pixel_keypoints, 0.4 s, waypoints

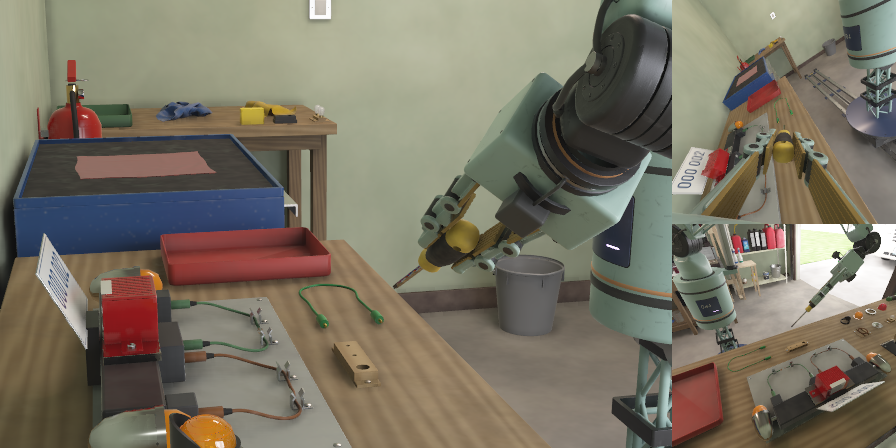R 122 17 1008, -32 34 89, 80 59 6, 31. Camera 434, 0 -97 -23

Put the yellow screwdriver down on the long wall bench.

R745648506655644499670650506
